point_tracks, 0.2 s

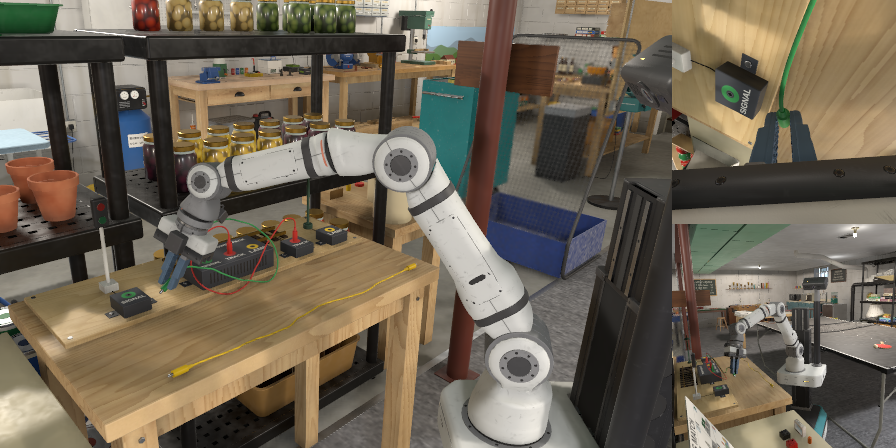R -333 113 1097, -43 87 24, 86 48 -19, 11. Base. Camera 592, 3 -93 -35
0: (189.9, 227.4, 1.067)
1: (161.5, 275.6, 1.100)
2: (174.1, 283.5, 1.093)
base: (0.000, 0.000, 0.000)

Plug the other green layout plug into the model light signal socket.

0: (181.3, 223.4, 1.054)
1: (157.6, 272.7, 1.093)
2: (166.6, 277.3, 1.092)
